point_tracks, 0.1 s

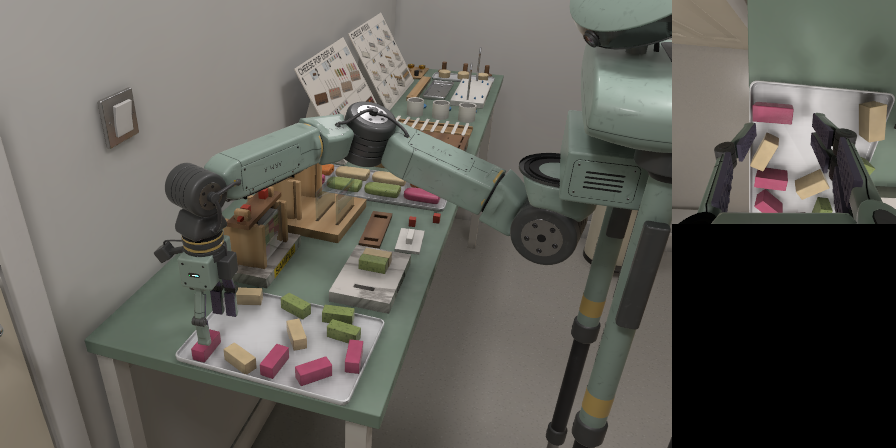R -204 163 1004, 1 87 49, 26 -48 84, 69. Base. Camera 694, 0 -87 -49
0: (205.2, 259.9, 0.945)
1: (201.8, 336.8, 0.967)
2: (224.6, 304.2, 1.042)
base: (0.000, 0.000, 0.000)

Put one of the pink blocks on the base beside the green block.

0: (195.6, 265.3, 0.937)
1: (189.6, 342.1, 0.960)
2: (217.1, 309.6, 1.033)
